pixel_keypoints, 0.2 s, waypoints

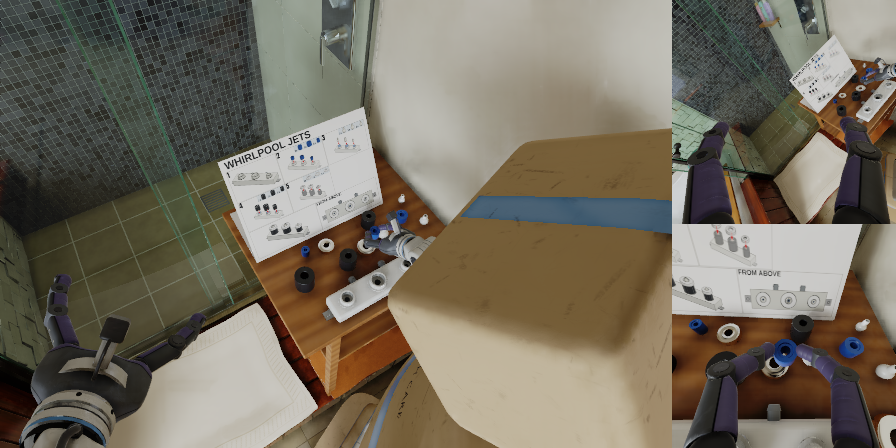R 105 20 1138, -41 -21 89, 86 -41 30, 23, tips 0 -18 146, 0 21 146. L -230 91 480, -13 -44 89, 89 35 30, 126, tips 0 75 146, 0 -74 147. Base. Camera 1036, 3 -57 -82

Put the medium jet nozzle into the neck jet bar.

R560548473527538472535529471t500511496i500484494 L256743499360646500227589499 B500500500
